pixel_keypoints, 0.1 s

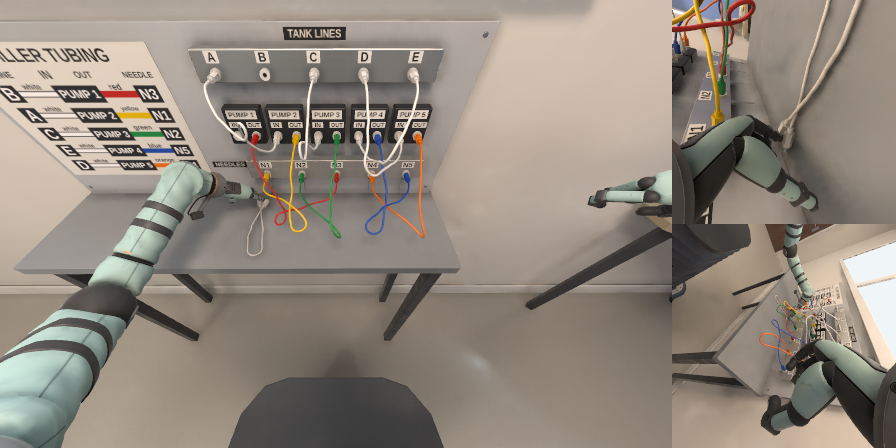R 404 -22 324, 12 22 97, -97 -20 16, 26, tips 13 13 91, 13 66 91, 5 37 62. L -275 -75 695, -15 15 98, -98 12 -17, 55, tips 13 7 104, 13 -84 106, 6 -37 63. Base. Head 0 43. Camera 1367, 0 -64 -77

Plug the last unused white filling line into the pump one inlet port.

R889422500t500499501m500500500 L400446504399465504421462502t500500500i500499500m500500500
